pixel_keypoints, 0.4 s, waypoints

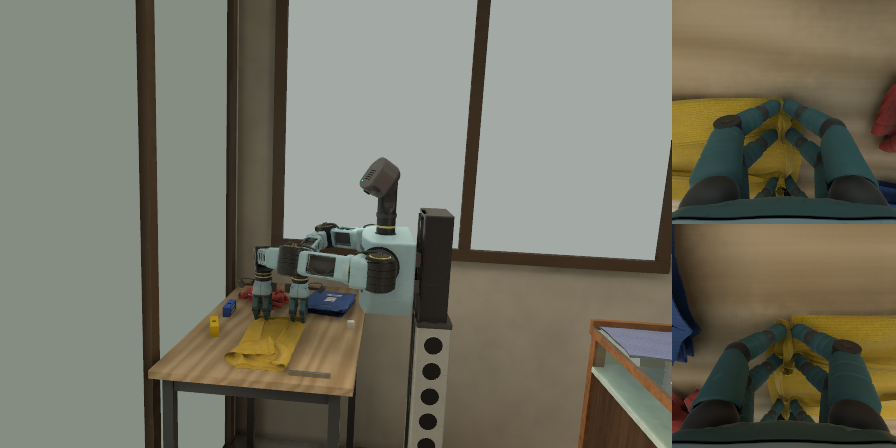R -134 335 1852, -5 99 16, -10 16 -98, 4, tips 19 -4 132, 19 15 131, -19 15 130, -19 -8 131. L -265 328 1863, -4 99 16, 10 -16 98, 1, tips 18 6 132, 19 -11 131, -19 -14 130, -19 9 132. Base. Camera 1450, 4 -99 -16

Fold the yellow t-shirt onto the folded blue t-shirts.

R463591499462639497461640502t500513494i500487495m500487495r500517492 L427587499426635497425637502t500491497i500509496m500505498r500488496
